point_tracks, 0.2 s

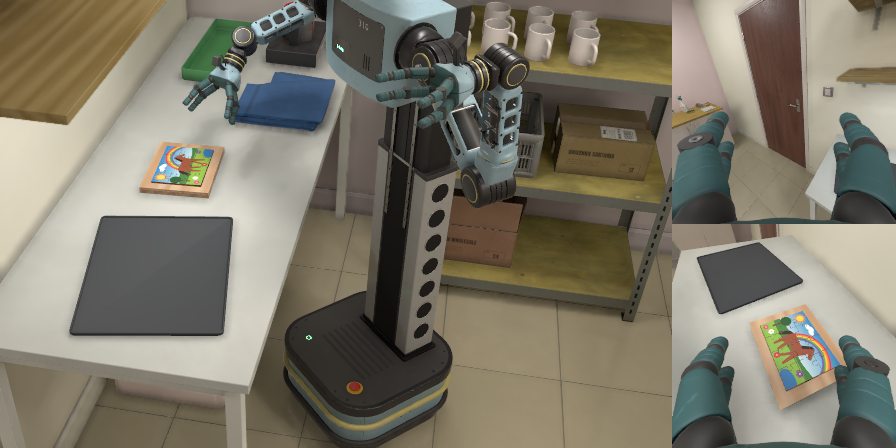R -341 -307 2408, -40 89 -20, -88 -32 35, 112, tips 19 -66 131, 19 66 131, -19 67 131, -19 -66 131. L 116 -215 1538, -87 33 -37, -49 -44 75, 112, tips 19 66 131, 19 -66 131, -19 -66 131, -19 66 131. Base. Camera 1381, 4 -80 -60
0: (227.9, 71.5, 2.432)
1: (229.3, 116.3, 2.385)
2: (188.9, 103.0, 2.431)
3: (0.019, -0.066, 0.131)
4: (0.019, 0.066, 0.131)
5: (-0.019, 0.067, 0.131)
6: (-0.019, -0.066, 0.131)
10: (459.0, 80.0, 1.583)
11: (382.1, 86.2, 1.587)
12: (423.9, 111.9, 1.489)
13: (0.019, 0.066, 0.131)
14: (0.019, -0.066, 0.131)
15: (-0.019, -0.066, 0.131)
16: (-0.019, 0.066, 0.131)
base: (0.000, 0.000, 0.000)

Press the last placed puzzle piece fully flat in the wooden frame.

0: (241.0, 70.2, 2.423)
1: (235.9, 114.3, 2.371)
2: (199.7, 98.5, 2.432)
10: (459.0, 80.1, 1.583)
11: (382.0, 86.2, 1.588)
12: (423.8, 112.0, 1.489)
